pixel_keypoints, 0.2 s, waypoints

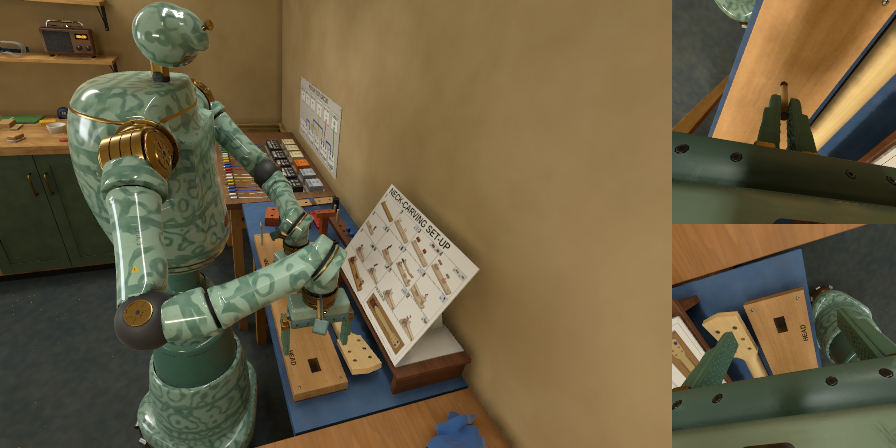R -42 243 754, -8 86 51, -96 8 -28, 110. L -117 175 1048, -8 85 52, 83 -24 51, 9. Base. Camera 1656, 8 -86 -51

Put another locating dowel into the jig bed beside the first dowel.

R482609501 L459540502462589499455593503 B500500500
